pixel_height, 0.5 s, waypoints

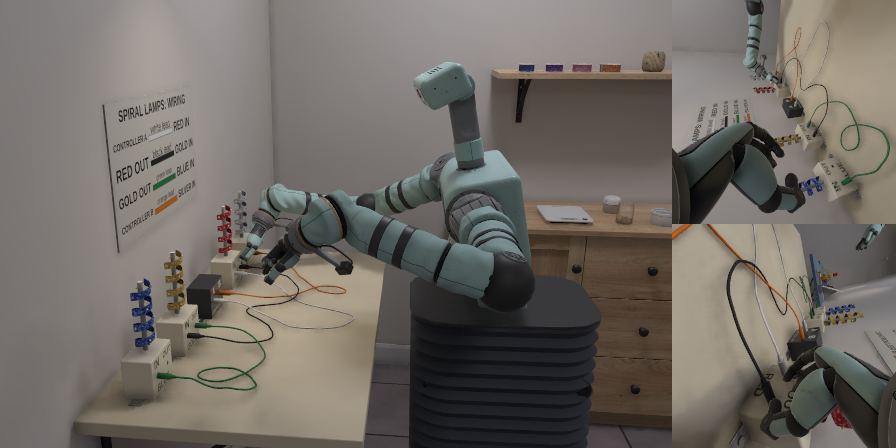R -258 605 1674, -49 87 6, -11 0 -99, 17, tips 15 18 90, 15 58 92, 6 36 58. L -133 419 1075, -68 72 -12, 18 0 -98, 15, tips 14 -20 91, 14 -59 91, 5 -36 62. Base. Camera 659, 0 28 96, 100 0 0

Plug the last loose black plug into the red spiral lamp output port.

R264244106502500514499t499502500i500501500m500500504 L262277240500500500500t500501500m501500500 B500500500
